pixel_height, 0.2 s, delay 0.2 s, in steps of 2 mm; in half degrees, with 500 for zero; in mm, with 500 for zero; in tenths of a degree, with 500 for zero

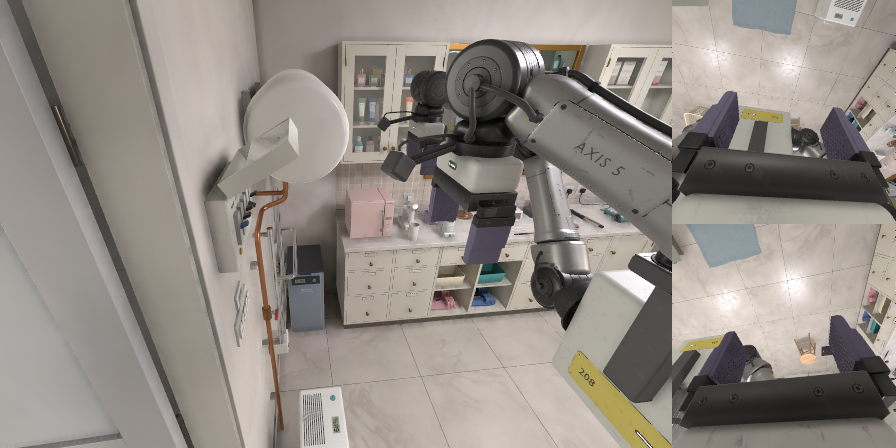R 214 234 760, 0 100 0, -12 0 99, 94. L 160 194 346, 0 100 0, -12 0 99, 94. Base. Camera 1903, 0 47 88, 100 -1 0

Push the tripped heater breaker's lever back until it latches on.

R420162834 L460230855 B501415500
